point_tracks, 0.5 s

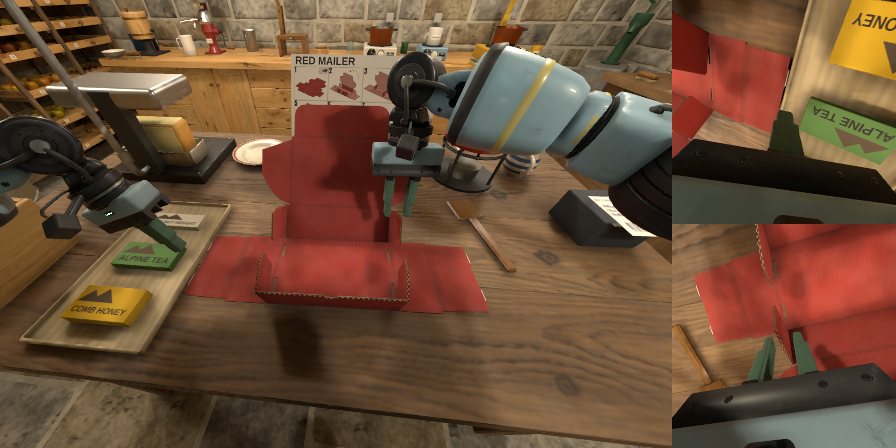R 119 -28 435, -1 86 50, -100 -4 5, 26. L -303 39 426, 37 67 64, -93 21 31, 0. Base. Head 0 46. Camera 389, 0 -69 -72
0: (406.3, 144.2, 0.375)
1: (408.2, 208.9, 0.434)
2: (384.1, 208.1, 0.436)
10: (111.6, 196.1, 0.349)
11: (171.7, 244.3, 0.429)
12: (179.1, 242.4, 0.423)
base: (0.000, 0.000, 0.000)
head: (0.002, 0.805)

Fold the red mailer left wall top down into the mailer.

0: (404.4, 157.6, 0.385)
1: (399.4, 218.6, 0.446)
2: (389.1, 218.2, 0.447)
head: (0.004, 0.807)
